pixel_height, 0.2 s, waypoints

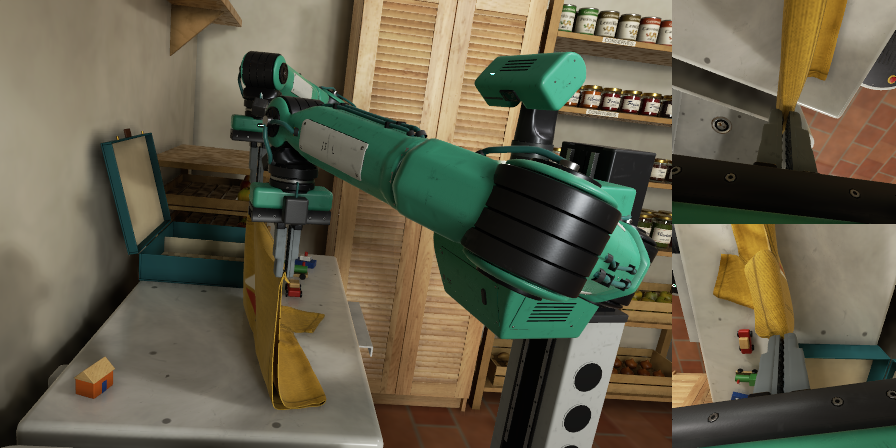R -144 163 997, 0 100 0, -96 0 -28, 2. L -49 241 687, 0 100 0, 96 0 28, 5. Base. Camera 473, 3 24 97, 99 -11 0

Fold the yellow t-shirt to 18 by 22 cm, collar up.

R246185292500501500498 L270279214499500500501 B500500501
